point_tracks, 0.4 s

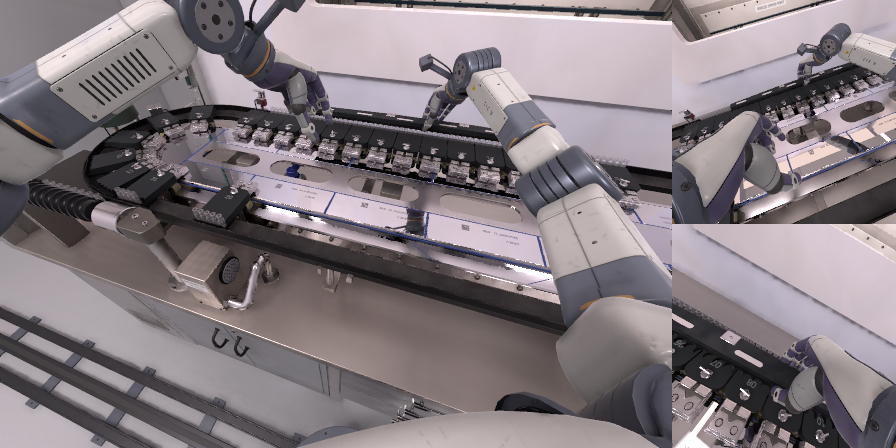R 267 -299 763, -22 58 78, 26 -74 62, 35, tips 15 27 124, 21 78 125, 4 77 125, -12 76 121, -28 85 110. L -27 -178 465, 40 71 58, -32 70 -64, 37, tips 15 -11 125, 15 -82 126, 6 -44 74, -10 -40 66, -21 -39 60. Base. Camera 460, 0 -68 -73
0: (447.7, 81.6, 0.668)
1: (424.6, 127.2, 0.746)
2: (425.4, 117.9, 0.780)
3: (0.015, 0.027, 0.124)
4: (0.021, 0.078, 0.125)
5: (0.004, 0.077, 0.125)
6: (-0.012, 0.076, 0.121)
7: (-0.028, 0.085, 0.110)
10: (286.3, 52.4, 0.396)
11: (314.1, 132.4, 0.447)
12: (325.3, 118.2, 0.484)
13: (0.015, -0.011, 0.125)
14: (0.015, -0.082, 0.126)
15: (0.006, -0.044, 0.074)
16: (-0.010, -0.040, 0.066)
17: (-0.021, -0.039, 0.060)
base: (0.000, 0.000, 0.000)

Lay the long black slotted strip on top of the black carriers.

0: (447.8, 81.0, 0.681)
1: (425.1, 124.5, 0.764)
2: (425.7, 117.8, 0.788)
3: (0.017, 0.062, 0.109)
4: (0.020, 0.055, 0.120)
5: (0.005, 0.065, 0.122)
6: (-0.013, 0.071, 0.121)
10: (285.4, 52.1, 0.394)
11: (313.5, 132.4, 0.445)
12: (324.7, 118.1, 0.482)
13: (0.016, -0.010, 0.125)
14: (0.016, -0.083, 0.126)
